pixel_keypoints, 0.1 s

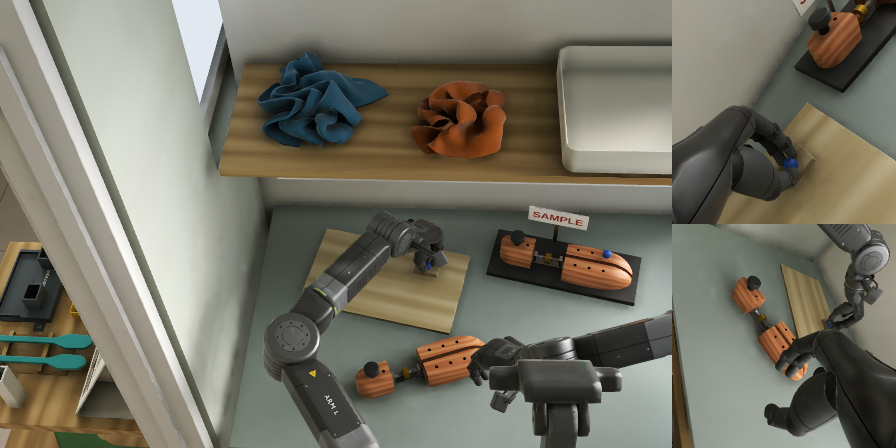R 276 287 1623, 8 64 77, -63 -56 53, 40, tips 15 19 124, 24 74 125, 6 74 125, -10 40 66, -21 39 60. L 189 80 1919, 8 63 77, -59 65 -47, 9, tips 16 -34 124, 23 -57 126, 6 -57 126, -10 -40 62, -21 -39 56. Base. Camera 1580, -8 -63 -77

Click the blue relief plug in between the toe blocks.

R659688500667757501644726499t500500500i500499500m500500500r500500500l500500500 L589501499587560500592551498t501491498i499503499m500505498r500500498l500500499 B500500500
